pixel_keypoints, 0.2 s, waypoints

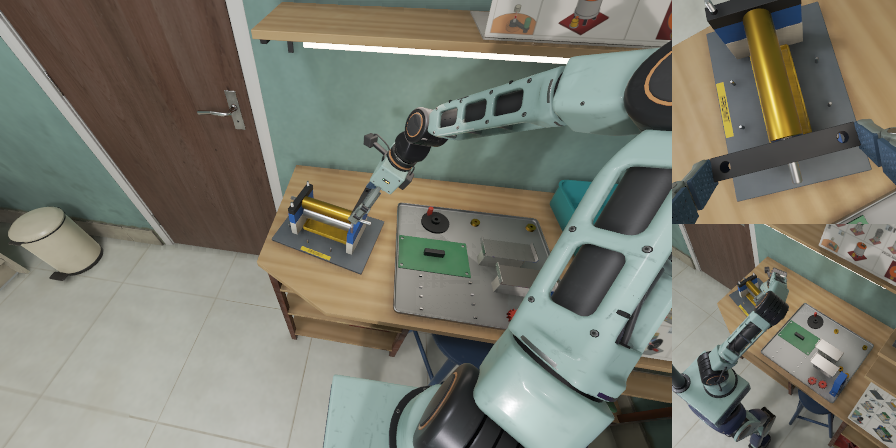R 72 -59 769, -38 45 81, 41 -70 58, 123. Base. Camera 737, 0 -64 -77

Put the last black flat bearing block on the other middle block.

R546432513516495516532447507 B500500500
